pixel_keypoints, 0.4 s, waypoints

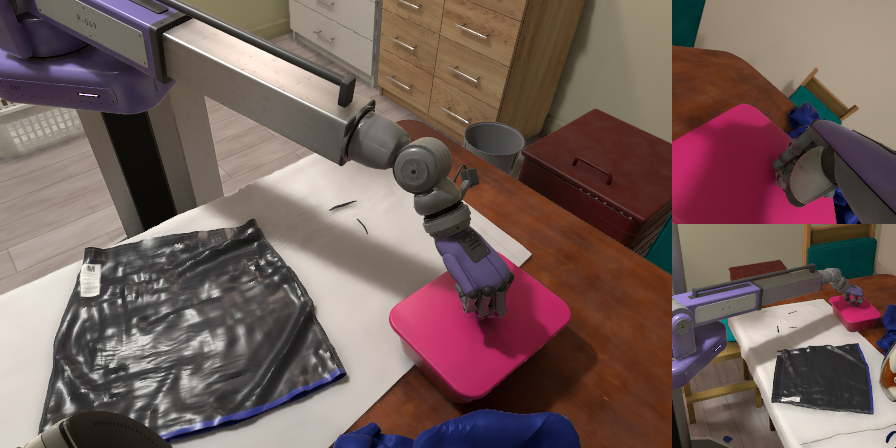R 211 121 747, 7 78 62, 62 46 -64, 0, tips 16 46 117, 23 55 121, 6 57 120, -8 30 75, -17 31 66. Camera 695, 0 -72 -69

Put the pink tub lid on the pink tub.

R648508488631595492644609488t500491503i500506502m500503502r500500498l501500499
